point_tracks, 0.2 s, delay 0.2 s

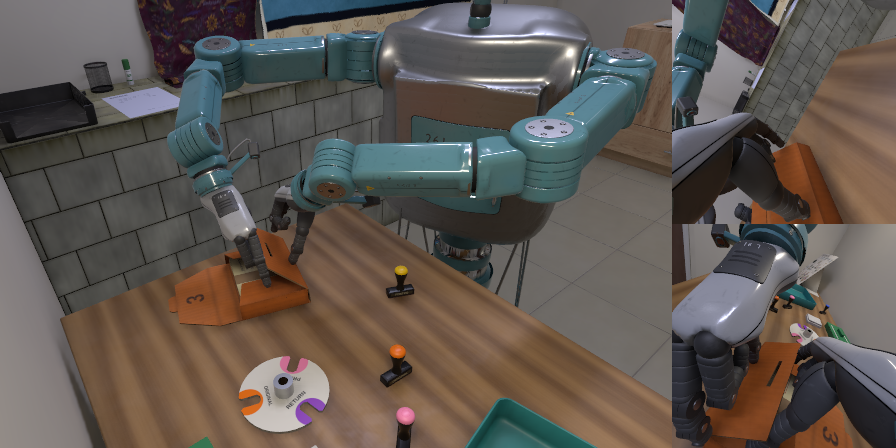R -133 63 798, 25 77 59, 33 50 -80, 75, tips 17 -15 121, 16 105 123, 6 44 74. L -91 29 833, -27 83 48, 48 55 -69, 55, tips 9 2 124, 15 -93 125, 6 -44 74. Base. Camera 1339, -3 -85 -53
0: (230.7, 204.1, 0.728)
1: (252.2, 245.0, 0.836)
2: (263.4, 276.2, 0.760)
3: (0.017, -0.015, 0.121)
4: (0.016, 0.105, 0.123)
5: (0.006, 0.044, 0.074)
10: (299.5, 180.1, 0.775)
11: (292.7, 251.6, 0.807)
12: (275.9, 227.5, 0.858)
13: (0.009, 0.002, 0.124)
14: (0.015, -0.093, 0.125)
15: (0.006, -0.044, 0.074)
base: (0.000, 0.000, 0.000)

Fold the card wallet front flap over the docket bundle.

0: (231.2, 204.2, 0.728)
1: (252.9, 246.5, 0.833)
2: (263.2, 274.9, 0.763)
3: (0.018, -0.011, 0.123)
4: (0.017, 0.096, 0.126)
10: (299.2, 186.0, 0.776)
11: (290.2, 253.6, 0.817)
12: (277.5, 233.9, 0.857)
13: (0.016, -0.006, 0.125)
